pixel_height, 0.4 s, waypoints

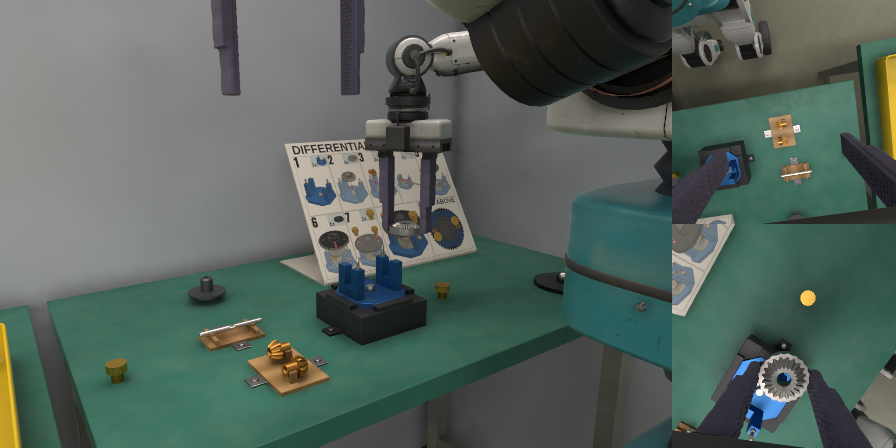R 113 196 843, 1 100 0, 84 -1 -55, 55. L -43 -18 571, 0 100 0, -85 0 -53, 128. Base. Camera 351, 0 23 97, 100 1 0

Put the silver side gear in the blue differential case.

R372229153500519500490 L293082369500500500500 B500500500
